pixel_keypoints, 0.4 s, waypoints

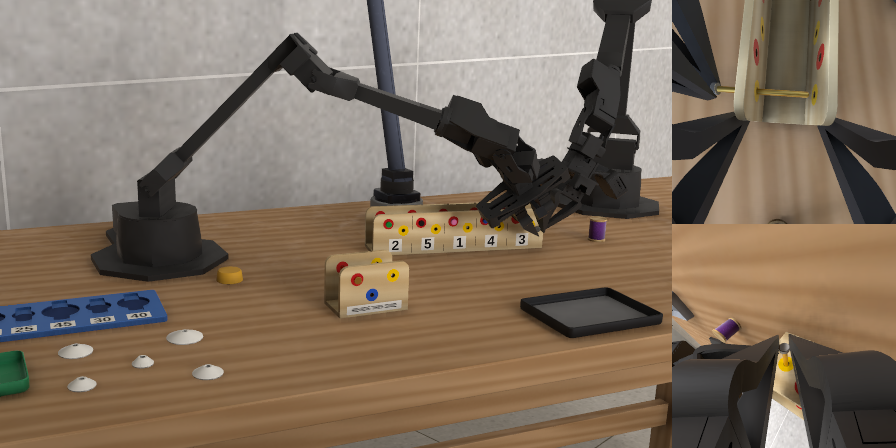R 335 6 1364, 40 62 68, -84 55 0, 9. L 352 -6 1431, -48 87 12, -20 -25 95, 60. Camera 404, 1 -97 -26

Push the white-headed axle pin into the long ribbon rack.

R680434502703499501693508501 L734404500690486497708501504
